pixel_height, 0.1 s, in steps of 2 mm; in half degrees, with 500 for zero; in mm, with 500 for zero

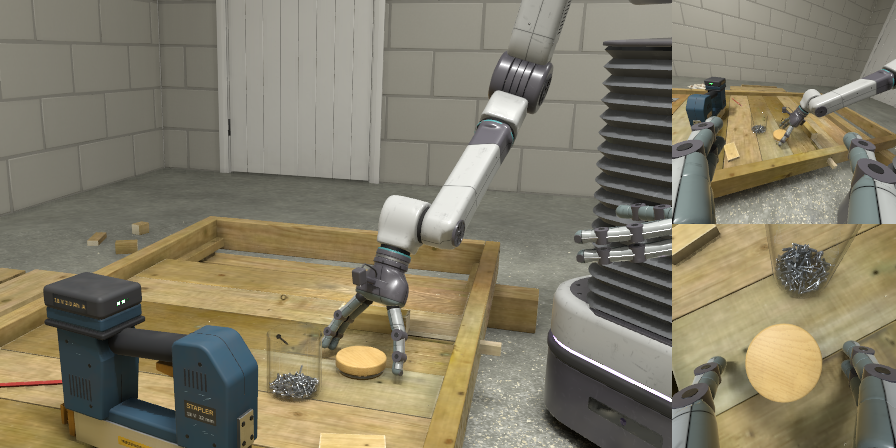R 53 484 1055, -30 89 -34, -76 -1 65, 126, tips 0 -73 146, 12 72 147, -12 72 147. L 334 200 800, -77 18 61, 61 -10 79, 126, tips 0 75 145, 12 -74 147, -12 -74 147. Camera 658, 0 24 97, 100 -2 0

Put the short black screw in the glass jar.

R361337100503493502480t500512500i500489500m500489500 L609227229500500500500
